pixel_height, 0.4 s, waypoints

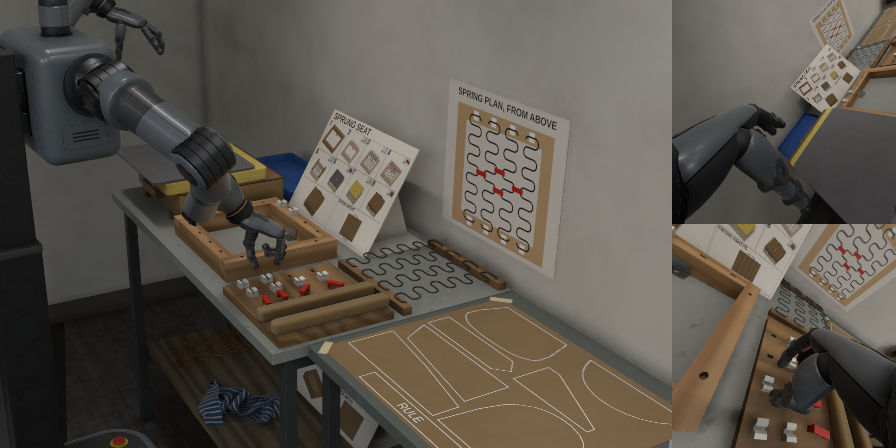R -150 908 1991, 0 100 -1, 97 0 23, 20, tips 17 21 123, 26 72 125, 6 44 75, -13 40 67. L -540 568 2628, 17 98 3, -98 18 -7, 96, tips 17 13 122, 29 -106 123, 6 -107 125, -18 -107 121. Base. Camera 960, 0 38 93, 100 -1 0

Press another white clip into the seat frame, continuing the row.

R266272023500500500490t500508500i500493500m500500499r500500500 L138052392t500500500
